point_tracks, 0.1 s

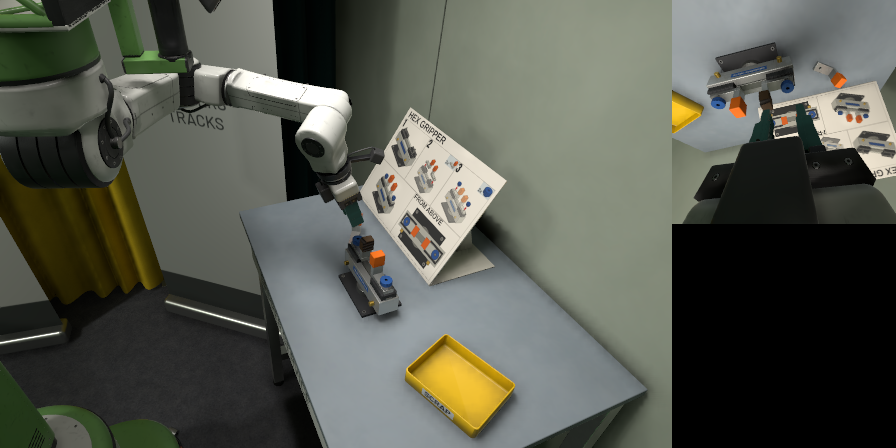R 36 -22 957, 28 62 73, -37 -63 68, 34. Base. Camera 760, 1 -79 -61
0: (335.8, 174.1, 0.869)
1: (356.3, 220.7, 0.938)
2: (346.6, 205.4, 0.975)
base: (0.000, 0.000, 0.000)

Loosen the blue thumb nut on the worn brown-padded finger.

0: (346.0, 174.3, 0.893)
1: (358.7, 224.0, 0.956)
2: (349.6, 209.3, 0.995)
